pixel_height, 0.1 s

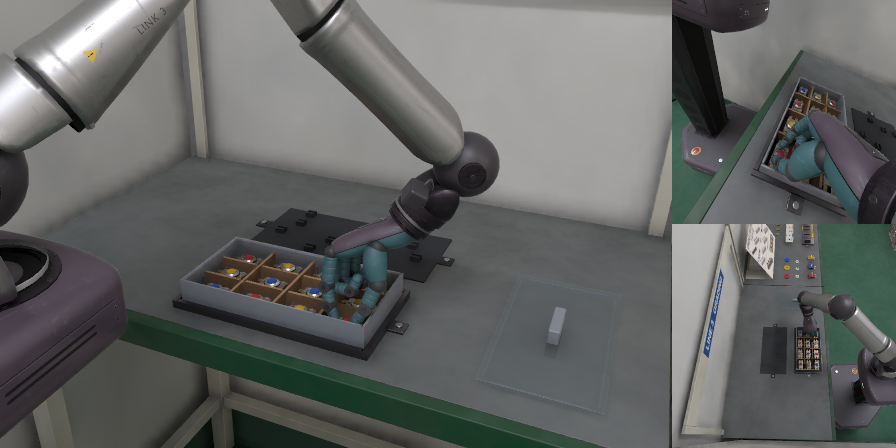R 16 466 707, -14 94 -31, -91 0 41, 5, tips 18 34 124, 15 64 126, 7 44 73, -10 40 65, -21 39 58. Camera 501, 0 43 90, 100 0 0

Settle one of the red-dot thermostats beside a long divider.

R346317032500500500495t499512496i503482494m500500497r500500497l501500497
